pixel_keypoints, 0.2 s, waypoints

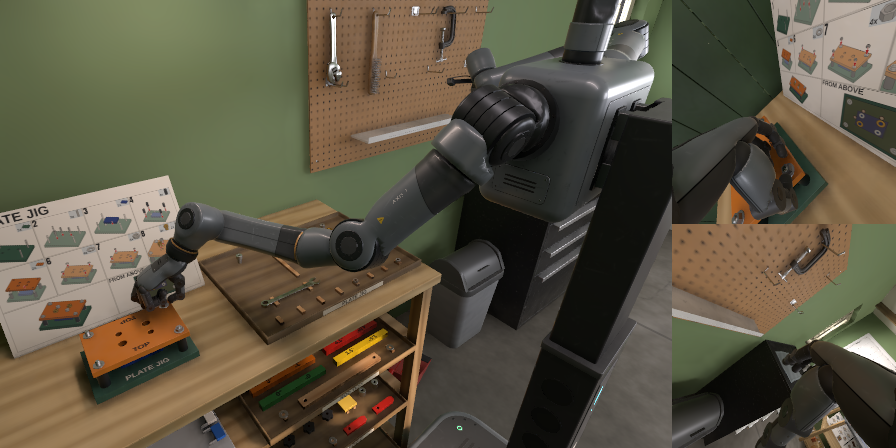R 481 -388 1379, 29 72 64, 28 -70 66, 96, tips 17 -13 122, 29 106 123, 6 107 125, -18 107 121. L -384 180 920, -1 87 48, 88 -22 42, 12, tips 18 -26 108, 26 -66 109, 6 -44 74, -13 -40 66. Base. Camera 687, 1 -87 -49

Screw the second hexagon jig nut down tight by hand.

R640274500642338500643312500t500500500i500500500m500500500r500500500 L317552501333615502322623499t500500500i500499500m500500500r500500500 B500500500
